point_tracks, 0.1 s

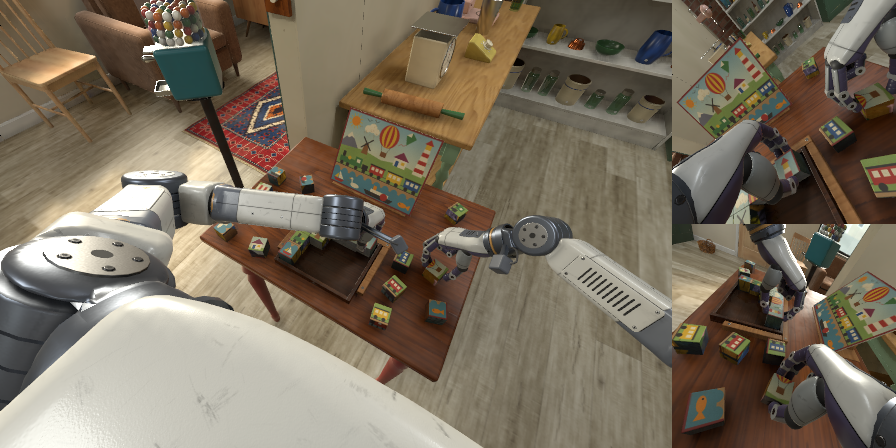R 235 102 656, -19 71 68, -67 -60 44, 38, tips 15 20 124, 24 72 126, 6 73 125, -9 40 66, -21 39 59. L 76 39 678, 0 59 81, -52 69 -50, 33, tips 15 -23 124, 23 -71 125, 6 -71 125, -10 -42 56, -22 -42 51. Camera 628, 0 -59 -81
0: (462.3, 231.1, 0.575)
1: (447.2, 275.5, 0.644)
2: (426.4, 258.8, 0.669)
3: (0.015, 0.020, 0.124)
4: (0.024, 0.072, 0.126)
5: (0.006, 0.073, 0.125)
6: (-0.009, 0.040, 0.066)
7: (-0.021, 0.039, 0.059)
10: (372.0, 207.4, 0.581)
11: (361.4, 247.4, 0.665)
12: (371.8, 231.3, 0.692)
13: (0.015, -0.023, 0.124)
14: (0.023, -0.071, 0.125)
15: (0.006, -0.071, 0.125)
16: (-0.010, -0.042, 0.056)
17: (-0.022, -0.042, 0.051)

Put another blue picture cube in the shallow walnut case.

0: (461.6, 232.2, 0.578)
1: (443.4, 273.7, 0.651)
2: (429.0, 262.0, 0.668)
3: (0.015, 0.024, 0.124)
4: (0.024, 0.069, 0.126)
5: (0.006, 0.069, 0.125)
6: (-0.010, 0.040, 0.066)
7: (-0.022, 0.040, 0.059)
10: (372.2, 210.0, 0.592)
11: (363.1, 246.6, 0.679)
12: (370.5, 235.0, 0.699)
13: (0.015, -0.035, 0.122)
14: (0.023, -0.064, 0.124)
15: (0.006, -0.065, 0.124)
16: (-0.011, -0.043, 0.056)
17: (-0.021, -0.041, 0.051)
